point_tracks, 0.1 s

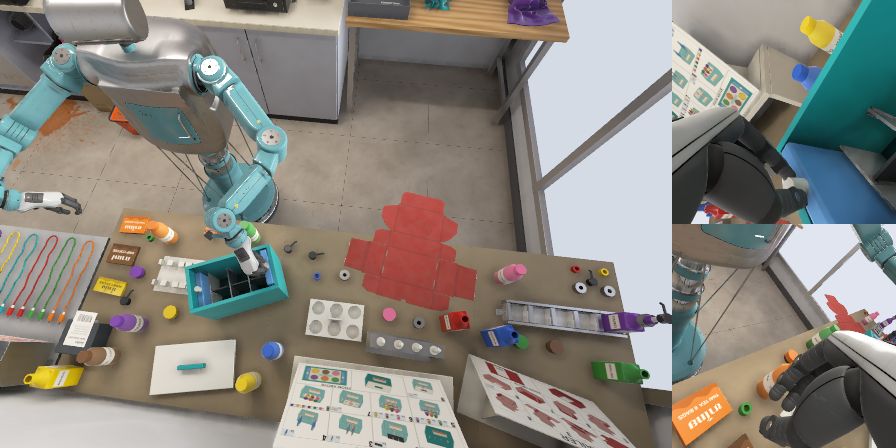R -896 -46 1046, 2 37 93, 97 -25 8, 16, tips 15 31 124, 21 62 125, 4 62 125. L -232 134 994, 36 25 90, -31 -88 36, 3, tips 16 -34 124, 16 -59 125, 7 -45 63. Base. Camera 1205, -1 -38 -93
0: (38.1, 193.0, 0.935)
1: (64.7, 210.7, 1.045)
2: (75.8, 208.1, 1.048)
3: (0.015, 0.031, 0.124)
4: (0.021, 0.062, 0.125)
5: (0.004, 0.062, 0.125)
10: (239.2, 259.3, 0.886)
11: (262.2, 261.2, 0.998)
12: (263.8, 267.9, 0.990)
13: (0.016, -0.034, 0.124)
14: (0.016, -0.059, 0.125)
15: (0.007, -0.045, 0.063)
base: (0.000, 0.000, 0.000)

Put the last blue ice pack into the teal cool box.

0: (38.0, 192.9, 0.935)
1: (64.6, 210.6, 1.045)
2: (75.7, 208.0, 1.048)
3: (0.015, 0.031, 0.123)
4: (0.022, 0.062, 0.125)
5: (0.004, 0.063, 0.125)
10: (241.7, 261.8, 0.912)
11: (264.0, 263.9, 1.024)
12: (265.4, 269.5, 1.016)
13: (0.020, -0.066, 0.108)
14: (0.023, -0.028, 0.108)
